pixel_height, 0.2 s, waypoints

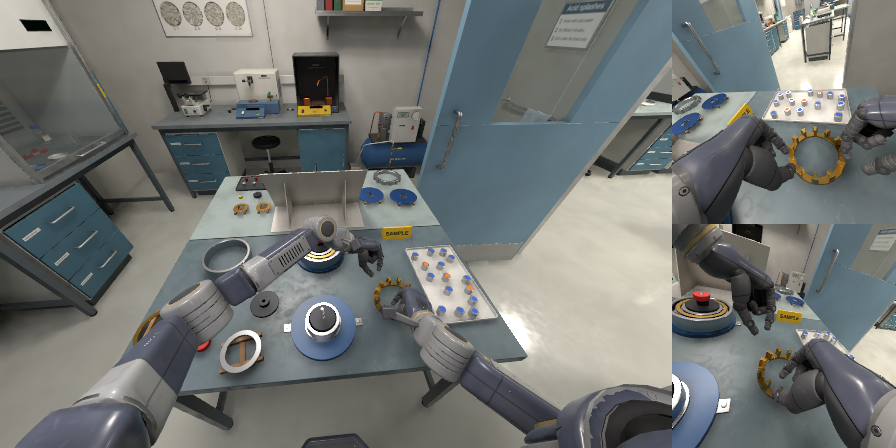R 159 583 318, -30 91 30, 38 -17 91, 6, tips 15 31 124, 15 61 125, 6 43 74, -10 40 66, -22 39 59. L 118 553 423, 30 92 -27, -78 8 -63, 7, tips 15 -31 124, 16 -62 126, 6 -44 74, -10 -40 66, -22 -39 60. Base. Camera 681, 0 66 76, 100 0 0

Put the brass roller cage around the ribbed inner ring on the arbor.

R401304095497519503501t500500500i499501500m500500500r500500500l500500500 L381266121498495500501t500500500i499500499m500500500l500500500 B500500500
